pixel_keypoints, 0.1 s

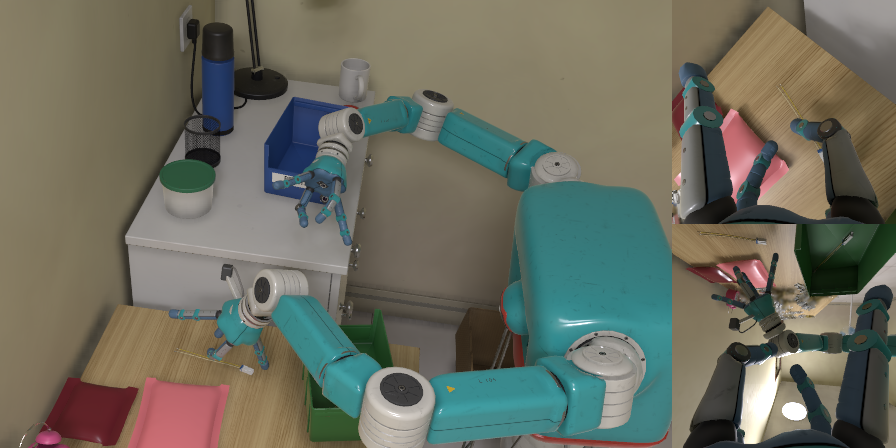R -42 -9 1380, -25 83 -50, 71 -19 -67, 24, tips 0 -19 123, 95 0 110, 0 19 123, -95 0 110. L -211 208 1358, -58 48 66, 20 -70 69, 24, tips 0 19 123, 93 0 111, 0 -19 123, -97 0 108. Camera 1068, 9 -80 -59

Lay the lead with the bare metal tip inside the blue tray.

R492413500i502500498m500500500r498500498 L413629511395666513384697509t500500500i503500497m500500500r501500501
